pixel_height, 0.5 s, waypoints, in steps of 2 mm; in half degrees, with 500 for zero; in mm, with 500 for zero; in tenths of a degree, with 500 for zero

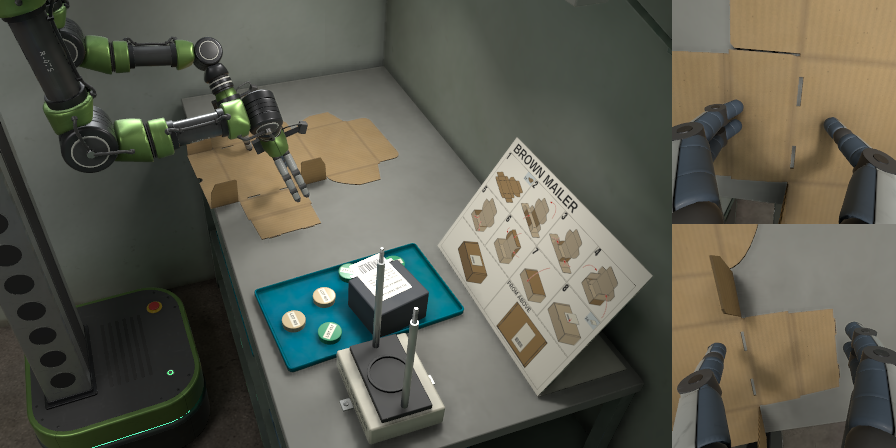R -104 937 1240, 32 95 0, 33 -11 -94, 126, tips 0 -75 145, 12 74 147, -12 75 146. L -254 994 1513, 22 97 11, 38 2 -92, 90, tips 0 54 145, 12 -52 147, -12 -55 145. Base. Camera 1814, 0 66 75, 100 0 0

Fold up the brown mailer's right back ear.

R290214430494535512500t500500500i500500500m500500500 L241137404500500501499t500500500i500500500m500502501 B500500500
